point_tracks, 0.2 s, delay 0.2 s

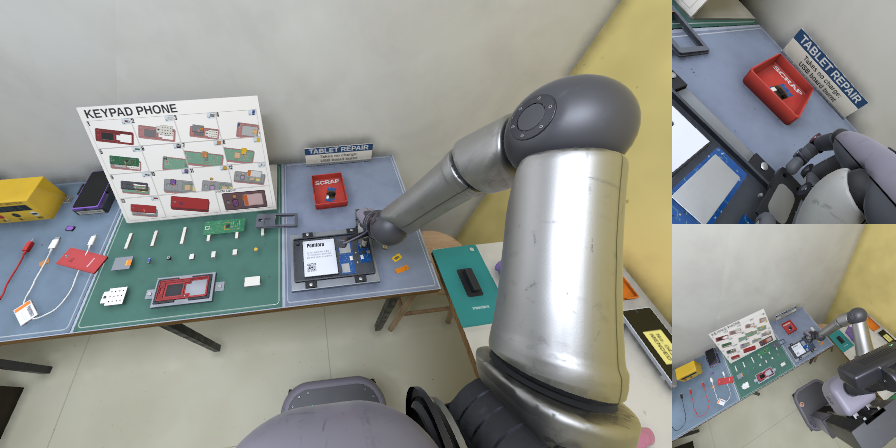R 61 26 695, -9 57 82, -10 -82 56, 25, tips 14 13 91, 14 65 92, 6 37 55, -8 36 48. Base. Camera 1442, 0 -57 -82
0: (367.1, 204.2, 0.597)
1: (359.6, 240.5, 0.682)
2: (357.0, 225.7, 0.707)
3: (0.014, 0.013, 0.091)
4: (0.014, 0.065, 0.092)
5: (0.006, 0.037, 0.055)
6: (-0.008, 0.036, 0.048)
base: (0.000, 0.000, 0.000)

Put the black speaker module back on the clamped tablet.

0: (367.5, 211.9, 0.598)
1: (359.3, 244.9, 0.687)
2: (357.0, 234.9, 0.704)
3: (0.014, 0.024, 0.088)
4: (0.016, 0.052, 0.088)
5: (0.006, 0.038, 0.054)
